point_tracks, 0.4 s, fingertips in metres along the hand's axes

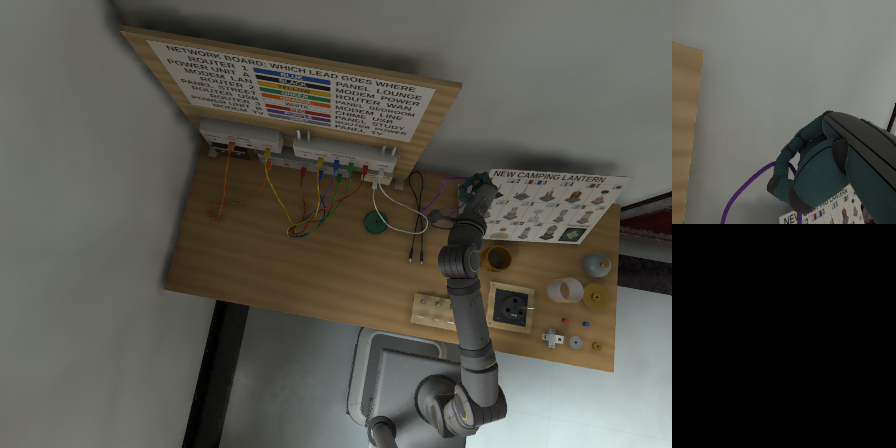R 299 -101 880, -7 -57 82, 77 -55 -31, 0, tips 14 34 89, 16 41 91, 5 38 53. Base. Camera 1356, 1 -19 -98
0: (490.1, 206.8, 0.782)
1: (465.0, 180.5, 0.883)
2: (472.9, 175.3, 0.877)
3 thumb: (0.014, 0.034, 0.089)
4 index: (0.016, 0.041, 0.091)
5 middle: (0.005, 0.038, 0.053)
base: (0.000, 0.000, 0.000)

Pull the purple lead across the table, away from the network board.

0: (471.6, 244.7, 0.767)
1: (448.2, 213.5, 0.868)
2: (456.1, 208.4, 0.862)
3 thumb: (0.017, 0.047, 0.081)
4 index: (0.019, 0.028, 0.080)
